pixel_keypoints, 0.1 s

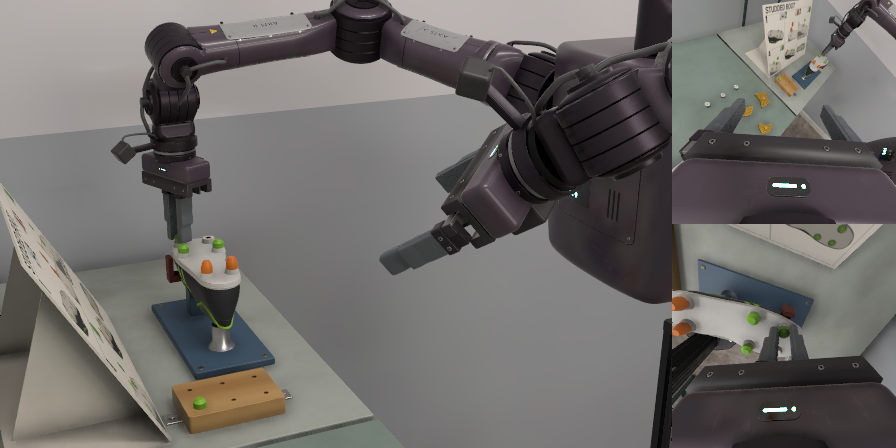R -241 13 1496, 0 94 33, -73 -22 65, 15. L 79 -6 862, -59 33 74, 47 -61 64, 110. Base. Camera 656, -1 -94 -33

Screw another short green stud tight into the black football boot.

R339399501345515502343509499 L687415501616426501557558501 B500500500
